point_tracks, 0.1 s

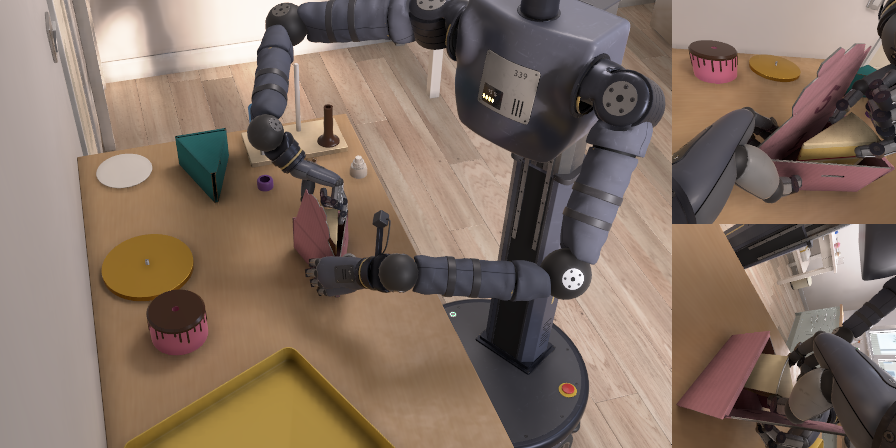R -17 -8 1838, 12 98 17, 98 -15 16, 21, tips 15 22 124, 15 73 125, 6 45 64, -10 42 57, -22 41 52. L -12 82 1817, -11 -2 99, 99 -10 11, 38, tips 15 -17 124, 21 -71 126, 5 -68 125, -13 -63 121, -28 -65 109. Base. Camera 2167, 0 -75 -66
0: (319.5, 161.5, 1.818)
1: (316.7, 220.8, 1.835)
2: (336.4, 217.9, 1.842)
3: (0.015, 0.022, 0.124)
4: (0.015, 0.073, 0.125)
5: (0.006, 0.045, 0.064)
6: (-0.010, 0.042, 0.057)
7: (-0.022, 0.041, 0.052)
10: (335.8, 267.0, 1.698)
11: (343.3, 261.7, 1.820)
12: (315.2, 264.6, 1.814)
13: (0.015, -0.017, 0.124)
14: (0.021, -0.071, 0.126)
15: (0.005, -0.068, 0.125)
16: (-0.013, -0.063, 0.121)
17: (-0.028, -0.065, 0.109)
base: (0.000, 0.000, 0.000)

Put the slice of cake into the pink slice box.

0: (318.4, 166.1, 1.828)
1: (319.0, 224.5, 1.846)
2: (331.8, 222.6, 1.850)
3: (0.015, 0.028, 0.123)
4: (0.016, 0.067, 0.124)
10: (335.7, 267.0, 1.698)
11: (339.7, 262.0, 1.819)
12: (318.7, 264.2, 1.815)
13: (0.016, -0.038, 0.120)
14: (0.020, -0.057, 0.123)
15: (0.004, -0.063, 0.124)
16: (-0.013, -0.062, 0.121)
17: (-0.027, -0.065, 0.109)
